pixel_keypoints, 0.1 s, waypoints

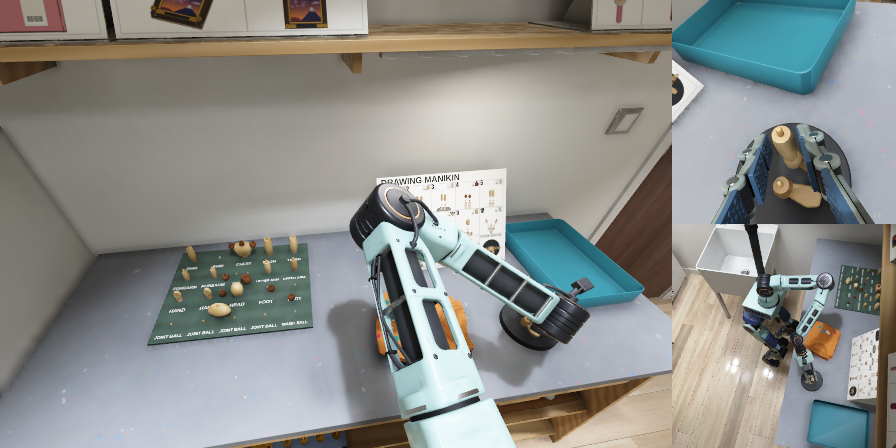R 526 214 748, 50 19 84, 73 43 -53, 30. Base. Head 3 39. Camera 1493, 0 -78 -63

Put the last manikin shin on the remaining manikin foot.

R714623482697610485719627485 B501500500 E501500
